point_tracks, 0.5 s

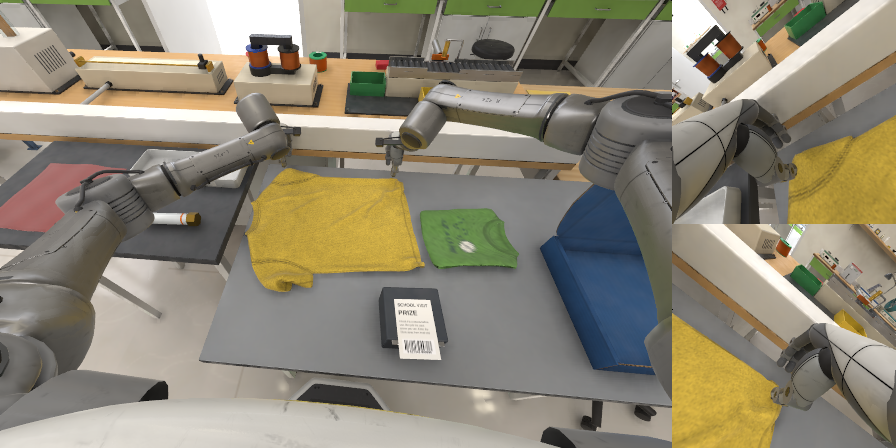R 171 -175 808, 0 60 80, 1 -80 60, 34, tips 14 26 134, 25 75 135, 6 76 135, -11 76 131. L -159 -209 833, 1 61 79, -3 79 -61, 34, tips 15 -26 134, 25 -76 135, 7 -76 135, -11 -77 131. Base. Head 6 53. Camera 618, 0 -60 -80
0: (398.7, 131.0, 0.712)
1: (392.2, 171.6, 0.792)
2: (390.2, 159.9, 0.824)
3: (0.014, 0.026, 0.134)
4: (0.025, 0.075, 0.135)
5: (0.006, 0.076, 0.135)
6: (-0.011, 0.076, 0.131)
10: (277.6, 121.8, 0.738)
11: (283.1, 162.2, 0.817)
12: (285.6, 151.3, 0.849)
13: (0.015, -0.026, 0.134)
14: (0.025, -0.076, 0.135)
15: (0.007, -0.076, 0.135)
16: (-0.011, -0.077, 0.131)
base: (0.000, 0.000, 0.000)
head: (0.099, 0.919)

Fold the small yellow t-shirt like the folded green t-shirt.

0: (394.1, 144.7, 0.762)
1: (388.6, 181.4, 0.842)
2: (386.8, 170.0, 0.874)
4: (0.025, 0.075, 0.136)
5: (0.006, 0.076, 0.136)
10: (285.0, 135.9, 0.787)
11: (289.6, 172.5, 0.866)
12: (291.6, 161.8, 0.899)
15: (0.007, -0.075, 0.136)
head: (0.099, 0.918)
